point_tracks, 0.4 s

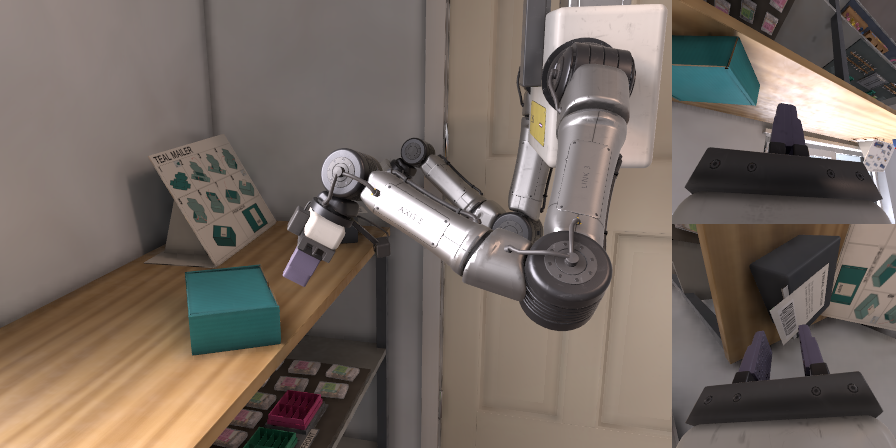R 96 -67 1712, -67 67 32, -74 -61 -27, 36. L -59 76 978, -48 85 21, 4 26 -97, 0. Base. Camera 483, -2 -97 -26
0: (402.7, 166.6, 1.674)
1: (378.5, 204.3, 1.720)
2: (363.4, 191.2, 1.705)
10: (334.2, 205.3, 0.953)
11: (296.3, 274.8, 0.968)
12: (296.5, 270.5, 0.987)
base: (0.000, 0.000, 0.000)

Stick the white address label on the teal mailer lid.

0: (391.9, 175.3, 1.684)
1: (368.2, 212.4, 1.731)
2: (353.0, 199.5, 1.716)
10: (333.9, 205.1, 0.952)
11: (296.0, 274.7, 0.968)
12: (296.2, 270.3, 0.987)
